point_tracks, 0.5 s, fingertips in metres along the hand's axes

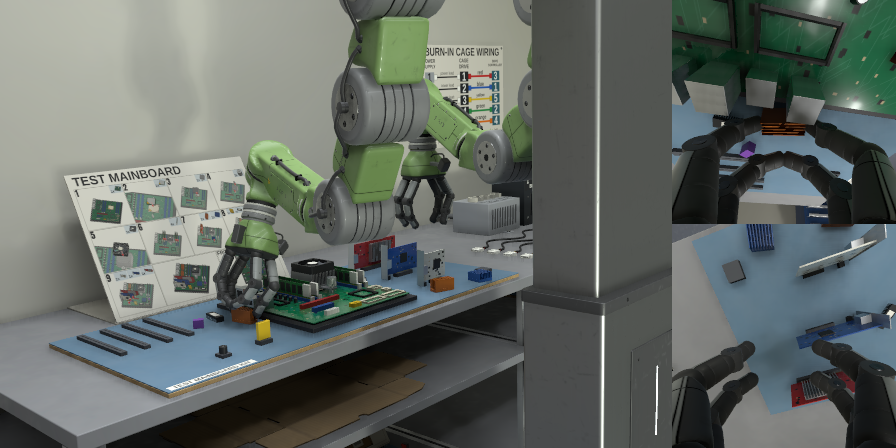R 190 -10 1720, 4 99 16, -87 11 -47, 56, tips 19 -36 146, 18 36 147, -18 36 147, -18 -36 147. L -167 142 1381, -19 97 -16, 80 6 -60, 37, tips 19 26 146, 18 -28 146, -18 -5 140, -18 5 140. Base. Camera 1258, -4 -99 -16
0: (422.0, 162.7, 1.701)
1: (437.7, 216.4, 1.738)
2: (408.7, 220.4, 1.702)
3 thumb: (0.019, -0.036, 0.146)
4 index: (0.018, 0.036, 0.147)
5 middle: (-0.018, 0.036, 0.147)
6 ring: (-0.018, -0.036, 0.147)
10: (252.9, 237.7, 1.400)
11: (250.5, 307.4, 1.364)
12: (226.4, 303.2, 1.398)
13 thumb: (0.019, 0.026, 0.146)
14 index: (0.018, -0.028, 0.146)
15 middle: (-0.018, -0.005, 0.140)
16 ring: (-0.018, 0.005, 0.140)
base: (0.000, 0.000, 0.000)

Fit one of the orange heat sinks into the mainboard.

0: (421.9, 162.6, 1.701)
1: (437.7, 216.4, 1.738)
2: (408.6, 220.4, 1.702)
10: (257.4, 220.7, 1.387)
11: (244.1, 289.7, 1.361)
12: (231.9, 285.5, 1.395)
13 thumb: (0.019, -0.004, 0.134)
14 index: (0.018, 0.014, 0.127)
15 middle: (-0.018, 0.011, 0.131)
16 ring: (-0.018, -0.011, 0.131)
